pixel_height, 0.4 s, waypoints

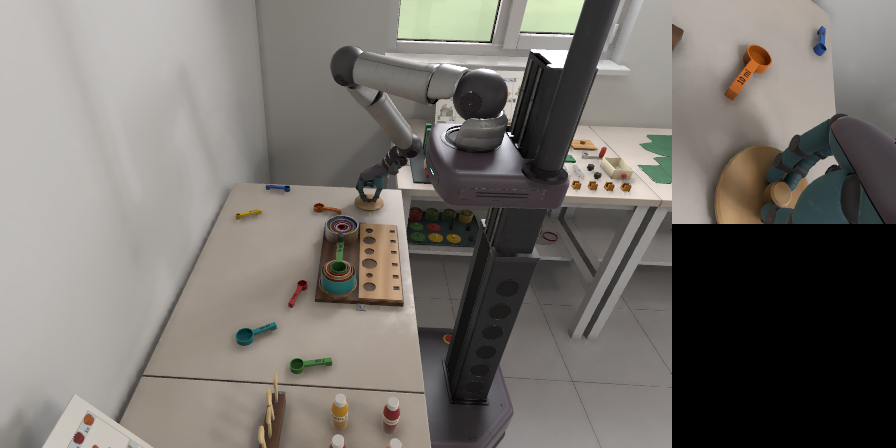R 128 815 1274, 0 100 0, -95 0 30, 17, tips 15 30 125, 24 61 126, 6 63 125, -10 40 66, -21 39 59. Base. Camera 845, 1 59 81, 100 -2 0

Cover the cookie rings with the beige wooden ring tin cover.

R368194042500500500484t502519493i498491497m500491497r500500495l501501496 B500500500
